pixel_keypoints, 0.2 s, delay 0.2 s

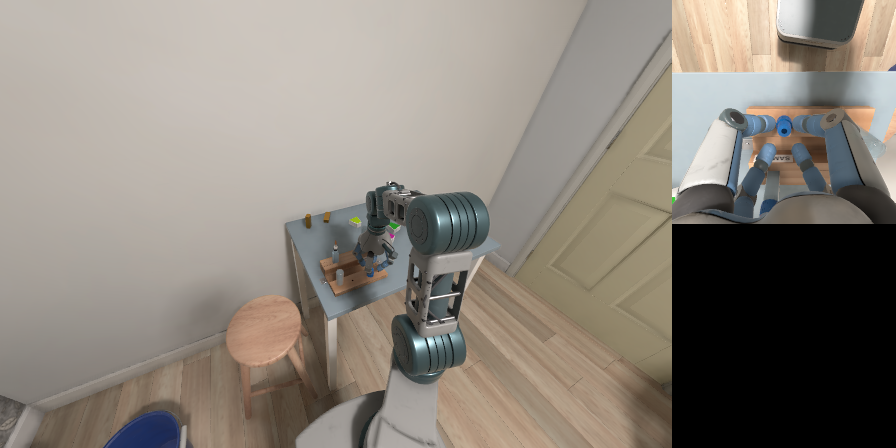R 127 145 800, 0 80 60, -93 -22 29, 38, tips 0 -28 157, 28 0 157, 0 28 157, -29 0 157. Base. Camera 671, 0 -80 -60

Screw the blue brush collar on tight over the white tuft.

R537529519543569516525562519t500499499i500500500m500500499r500500500 B500500500
